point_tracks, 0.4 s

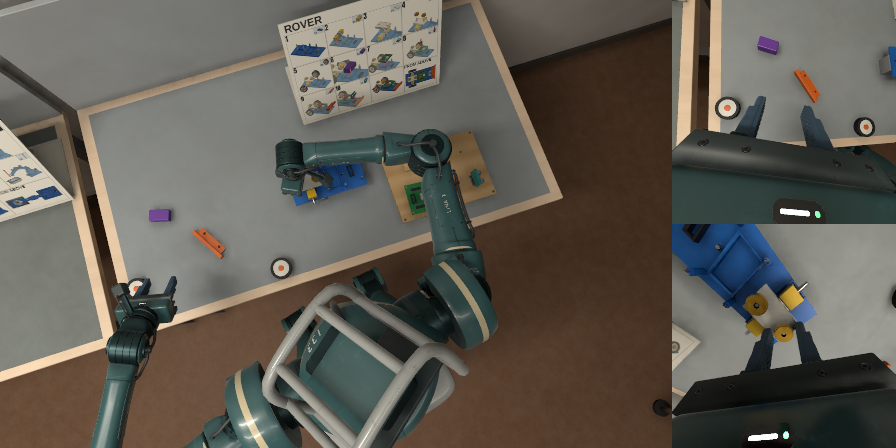R -100 -110 1155, 0 18 98, -15 97 -17, 31. L -413 139 1024, -6 -47 88, 100 -9 2, 50. Base. Camera 2008, 0 -17 -99
0: (293.0, 167.7, 1.037)
1: (298.9, 172.1, 1.159)
2: (295.7, 190.7, 1.151)
10: (142.2, 316.1, 0.919)
11: (174.1, 281.1, 1.025)
12: (144.0, 283.7, 1.023)
base: (0.000, 0.000, 0.000)

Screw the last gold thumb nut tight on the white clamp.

0: (292.9, 167.8, 1.037)
1: (298.4, 175.1, 1.158)
2: (296.3, 187.6, 1.152)
